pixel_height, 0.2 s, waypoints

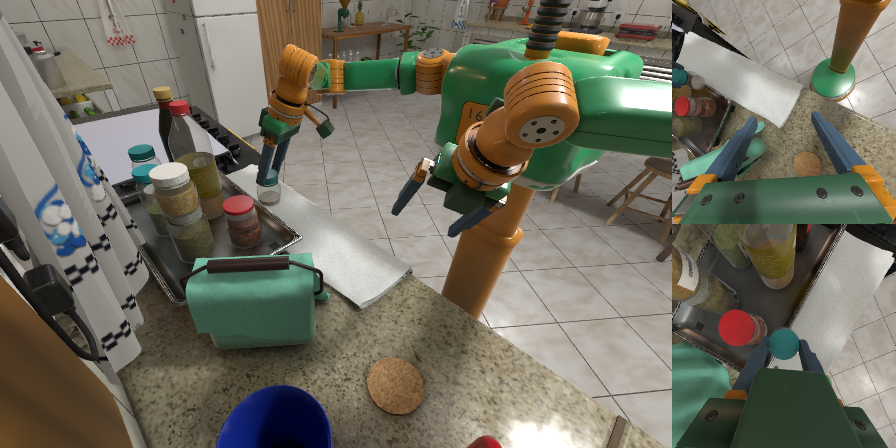R -139 343 593, -34 94 6, 40 9 91, 43. L 139 291 377, -15 88 45, 93 28 -22, 80. Camera 509, 1 63 78, 100 -1 0

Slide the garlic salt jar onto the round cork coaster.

R293178162501488497491 L439240184524476500500
